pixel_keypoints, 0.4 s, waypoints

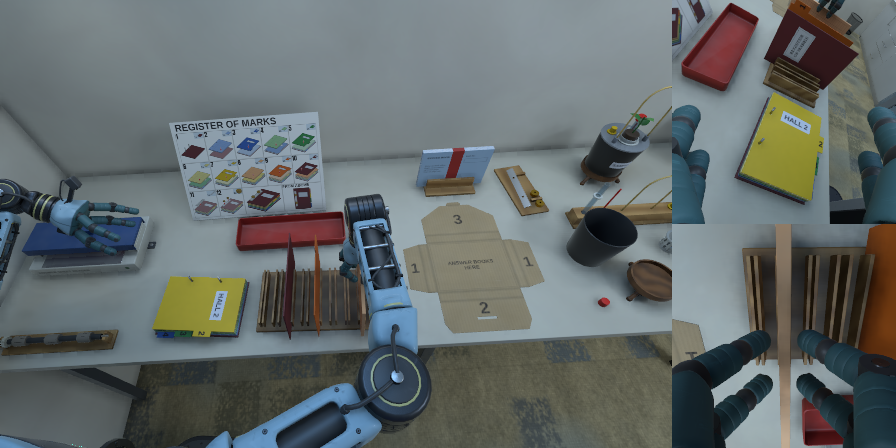R 60 109 846, 3 58 81, -100 3 2, 18, tips 19 -17 131, 19 17 132, -19 17 131, -19 -17 131. L -493 14 836, 89 32 34, 17 46 -87, 112, tips 19 66 131, 19 -66 131, -19 -66 131, -19 66 131. Base. Camera 909, -3 -58 -81

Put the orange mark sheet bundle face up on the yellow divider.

R526529505530569504518569504t500505500i500494500m500495500r500504501 L228482500 B500500500
